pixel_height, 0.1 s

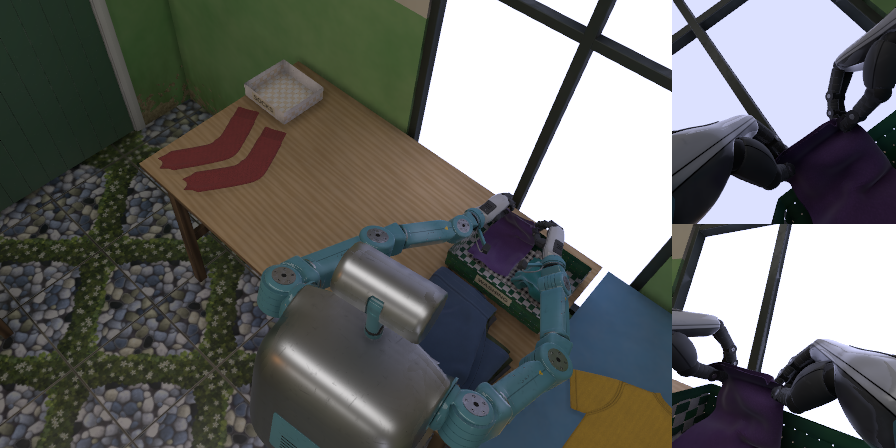R 629 1430 1002, -18 60 78, 54 -61 59, 0, tips 17 43 123, 21 56 125, 5 52 124. L 555 1431 1072, 60 70 39, -50 71 -50, 0, tips 14 -43 122, 21 -56 125, 5 -56 124. Base. Camera 1538, 2 82 58, 100 -3 0

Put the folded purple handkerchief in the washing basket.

R535230106498500501501t501515494i498487495m500497498 L506211105499500502500t503486494i499513495m499503499
